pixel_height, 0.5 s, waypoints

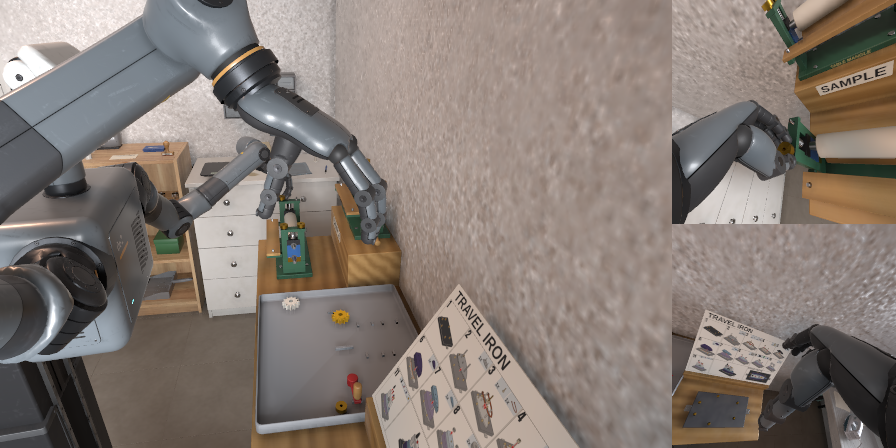R -18 185 405, 0 100 0, 98 0 -21, 96, tips 17 -13 122, 29 106 123, 6 107 125, -18 107 121. L -195 579 1410, -1 100 0, -78 -1 -63, 15, tips 18 -31 123, 25 -64 124, 6 -62 124, -13 -40 60. Base. Camera 775, 0 44 90, 100 -1 0

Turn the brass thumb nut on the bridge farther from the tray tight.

R317212590t500500500r500500500 L280195196499619499486t500494498i500503499m500502499r500499498 B500500500
